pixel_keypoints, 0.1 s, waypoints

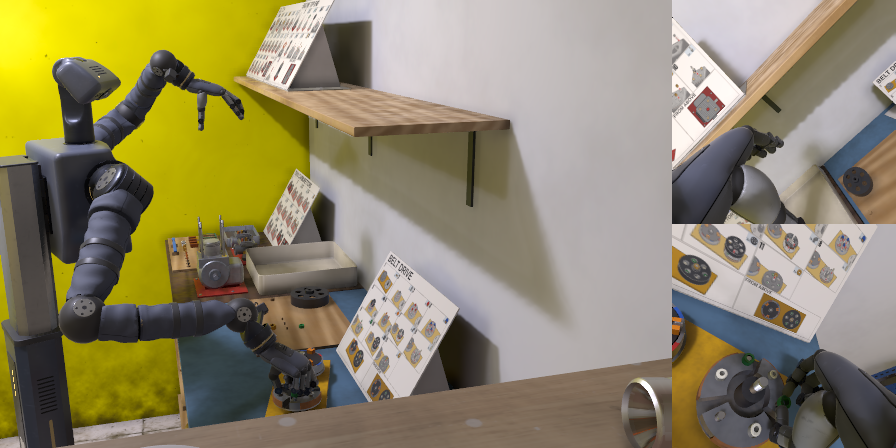R -88 377 1556, 4 97 25, 99 0 -16, 4, tips 18 33 107, 18 59 108, 7 44 68, -10 41 60, -21 40 54. L -329 -294 2046, 25 91 34, -96 28 -5, 96, tips 15 12 123, 21 -106 124, 4 -106 125, -13 -107 122, -28 -104 102. Camera 1609, -1 -97 -26

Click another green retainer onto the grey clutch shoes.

R456682500455757500463758501t500502499i500497499m500500500r500501500l500500500 L372284500
